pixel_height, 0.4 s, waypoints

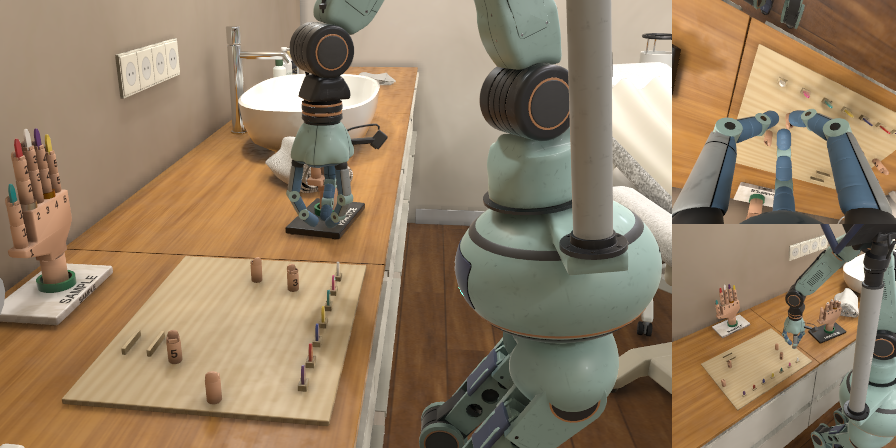R -23 362 969, -1 100 0, -24 0 -97, 15, tips 0 -16 146, 13 8 147, -13 8 146. Base. Camera 482, 0 36 93, 100 1 0

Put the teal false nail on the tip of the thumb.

R325250086500411500501t500500500i500500500m500500500 B500500500
